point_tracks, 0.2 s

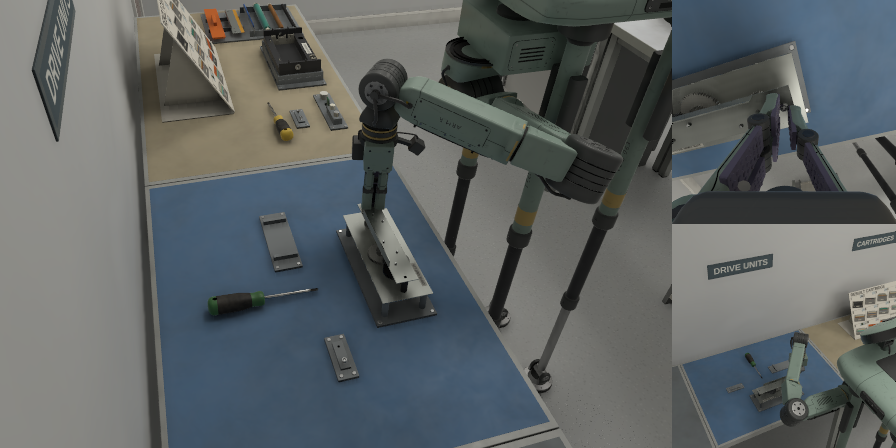R 73 -50 1145, -3 76 65, 1 -65 76, 8. Base. Camera 814, 2 -76 -66
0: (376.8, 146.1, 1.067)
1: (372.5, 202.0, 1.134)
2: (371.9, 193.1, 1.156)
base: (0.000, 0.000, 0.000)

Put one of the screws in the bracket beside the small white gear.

0: (376.7, 146.2, 1.068)
1: (372.6, 204.5, 1.130)
2: (371.7, 190.8, 1.163)
